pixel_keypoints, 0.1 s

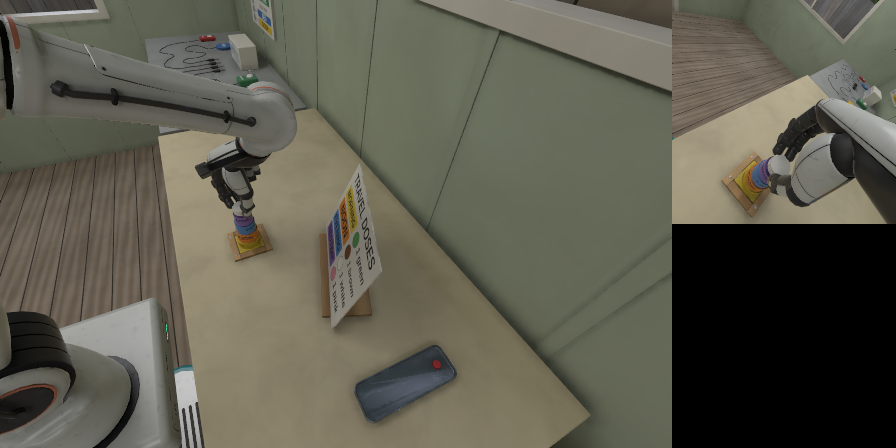R -223 -46 707, -4 70 72, -69 -53 48, 29, tips 21 40 177, 34 89 178, 8 92 178, -14 61 79, -31 59 72. Base. Camera 625, 4 -69 -72

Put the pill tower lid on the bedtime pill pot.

R391406502405477504402463501t501513497i499494498m500494498r499500500l501500500 B500500500
